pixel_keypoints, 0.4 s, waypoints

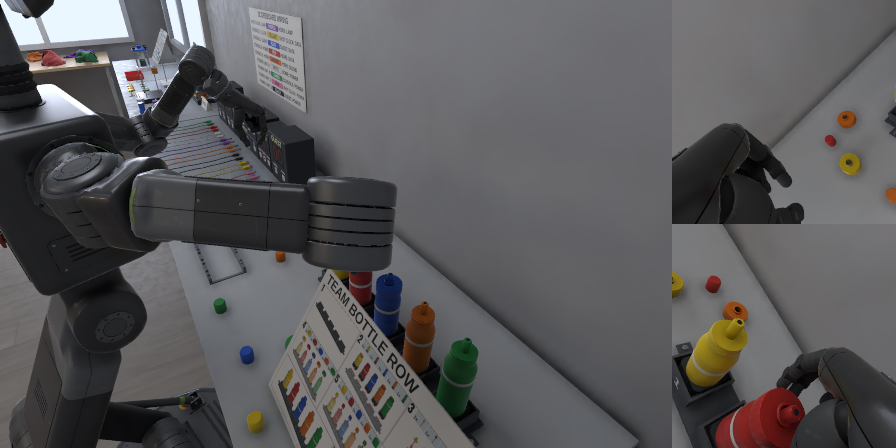R 60 85 897, 2 83 55, 50 -49 72, 60, tips 15 9 124, 24 84 125, 6 84 125, -10 40 66, -22 39 59. L -220 -222 1025, 1 83 55, -95 19 -26, 8, tips 15 -30 125, 15 -63 126, 6 -43 75, -10 -40 66, -22 -39 59. Base. Camera 732, -1 -83 -56

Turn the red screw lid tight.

R525488500517564507532542494t500507500i500492500m500492500r500500499l500500500 L411307499412376500423374499t500500500i502501500m500500499r500500500l500500500 B500500500
